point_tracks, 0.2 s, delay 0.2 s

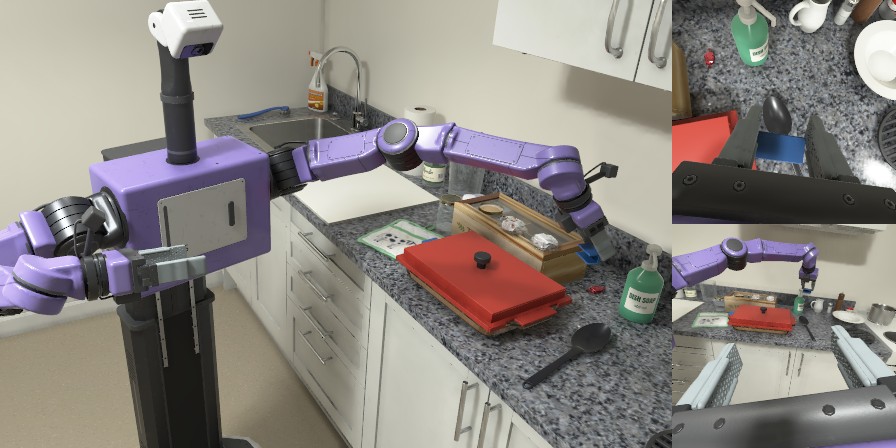R -229 56 952, 87 -14 48, 50 12 -86, 94. L 530 44 1240, 55 71 45, 15 44 -88, 47. Base. Camera 823, 3 -89 -45
0: (105.9, 272.7, 0.894)
1: (176.7, 253.0, 1.001)
2: (198.2, 265.9, 0.903)
10: (575.6, 201.6, 1.186)
11: (606.7, 252.7, 1.210)
12: (588.9, 236.9, 1.269)
base: (0.000, 0.000, 0.000)

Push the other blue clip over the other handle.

0: (105.9, 272.3, 0.894)
1: (176.7, 252.7, 1.001)
2: (198.2, 265.5, 0.903)
10: (559.8, 197.9, 1.189)
11: (589.4, 252.7, 1.199)
12: (583.2, 239.2, 1.250)
